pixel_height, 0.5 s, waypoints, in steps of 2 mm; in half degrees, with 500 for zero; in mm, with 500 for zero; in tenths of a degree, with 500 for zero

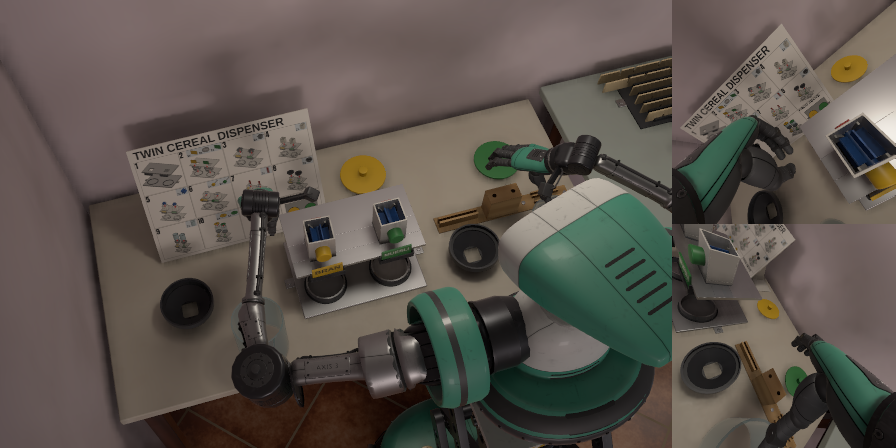R 378 1500 968, 1 100 -1, -76 1 65, 96, tips 15 -31 110, 21 126 110, 4 127 112, -12 126 109, -29 121 88. L -173 1475 858, 3 99 -16, 23 -16 -96, 12, tips 15 -34 124, 23 -61 126, 6 -60 125, -10 -40 66, -21 -39 59. Base. Camera 2464, -2 86 50, 100 2 0

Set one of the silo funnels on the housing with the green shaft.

R481227445500481500500t500499501i500499502m500499501r500500499l500500500 L226253473509498503501t500500500i500500500m500499500r500500500l499500500 B500500500
